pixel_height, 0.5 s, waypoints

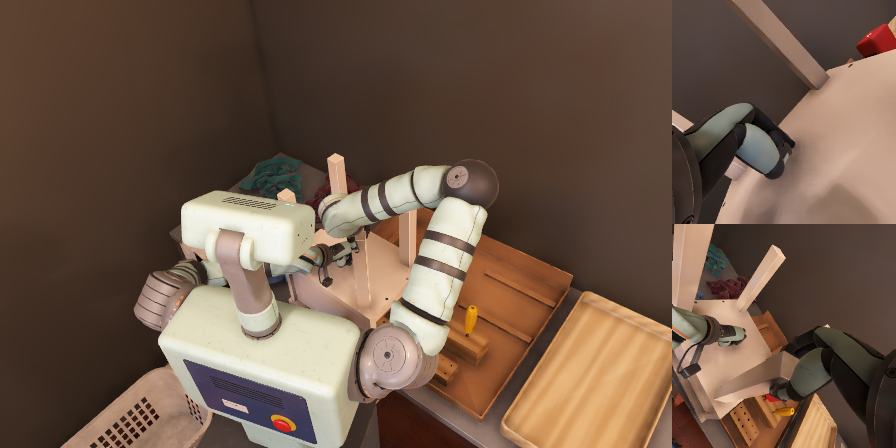R -35 898 876, 0 100 1, 39 -1 92, 33, tips 4 16 104, 18 59 105, 0 65 106. L -50 1129 1024, 34 90 26, -71 43 -56, 0, tips 18 -37 68, 14 -42 105, 5 -37 62. Base. Camera 1373, -6 69 72, 100 9 0

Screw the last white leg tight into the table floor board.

R356240475500500500528t508486501i499516500m503512499 L355260242500500500500t500500500i499494501m499500500
